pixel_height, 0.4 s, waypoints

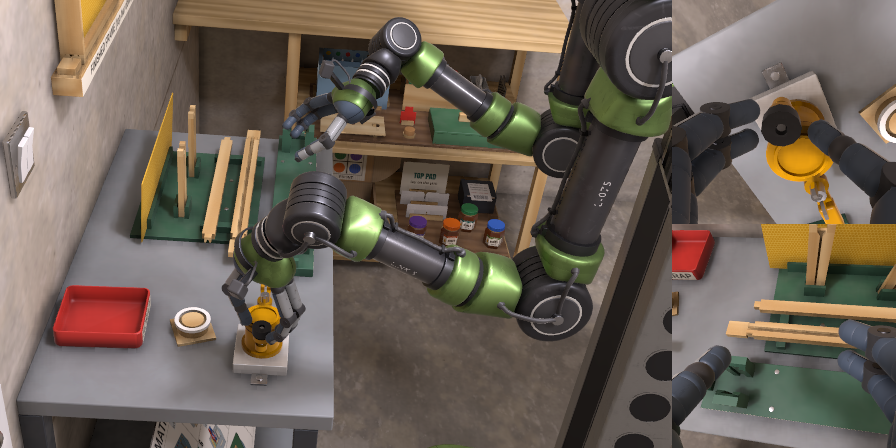R -4 731 1309, -75 64 -15, -19 0 98, 75, tips 0 -46 146, 12 46 147, -12 46 147. L -39 826 939, 0 100 0, -87 0 49, 33, tips 0 26 144, 12 -25 146, -12 -25 146. Base. Camera 920, 5 57 82, 100 -8 0

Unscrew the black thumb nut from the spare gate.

R297139189500500500501t500501500i500500500m500500500 L266326095500500500503t500501501i500498501m500499501 B499500500
